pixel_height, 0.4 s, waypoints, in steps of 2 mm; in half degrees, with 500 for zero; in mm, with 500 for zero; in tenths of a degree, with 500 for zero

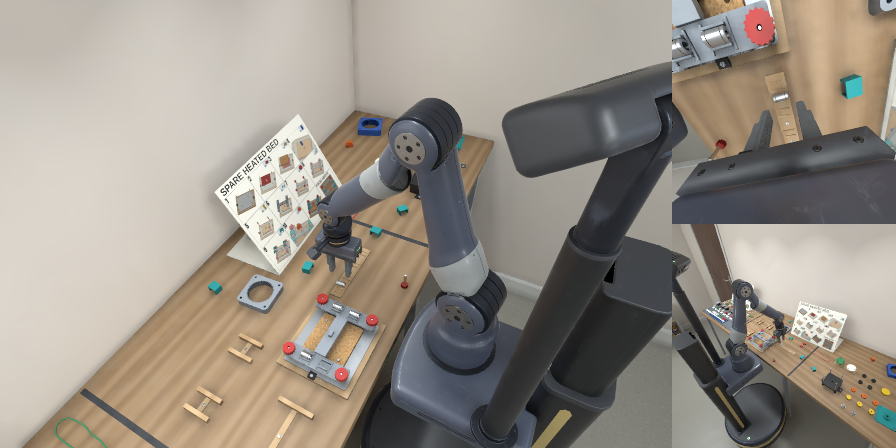R -40 870 720, 0 100 0, -90 0 44, 37. Base. Camera 1753, -4 70 72, 100 6 0

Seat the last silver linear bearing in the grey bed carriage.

R340280423500500500500 B500500500
